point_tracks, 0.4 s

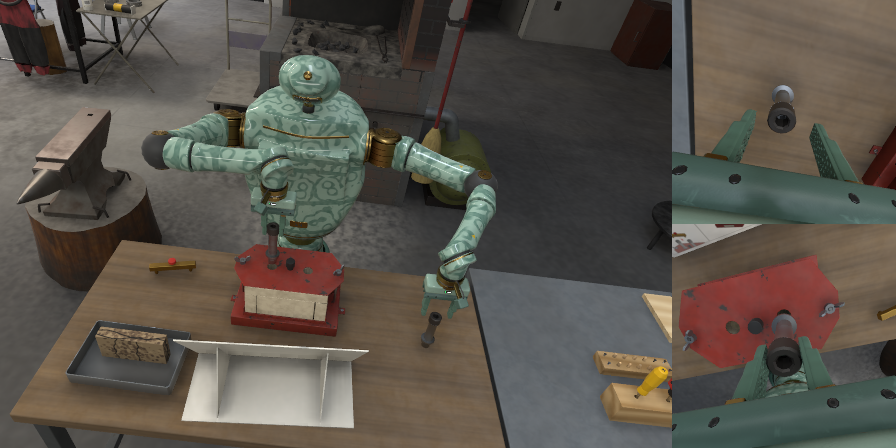R -169 17 1239, -11 77 63, -99 -12 -3, 33. L 278 241 1266, -10 77 63, -99 -11 -2, 62. Base. Camera 1108, 10 -77 -63
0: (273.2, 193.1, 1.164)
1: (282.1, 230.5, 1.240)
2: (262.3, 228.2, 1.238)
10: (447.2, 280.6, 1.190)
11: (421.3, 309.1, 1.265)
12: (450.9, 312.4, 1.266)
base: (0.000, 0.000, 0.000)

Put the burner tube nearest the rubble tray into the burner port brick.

0: (273.2, 194.6, 1.167)
1: (280.3, 231.6, 1.243)
2: (264.3, 229.8, 1.242)
10: (447.0, 280.8, 1.190)
11: (421.1, 309.3, 1.265)
12: (450.8, 312.6, 1.267)
base: (0.000, 0.000, 0.001)
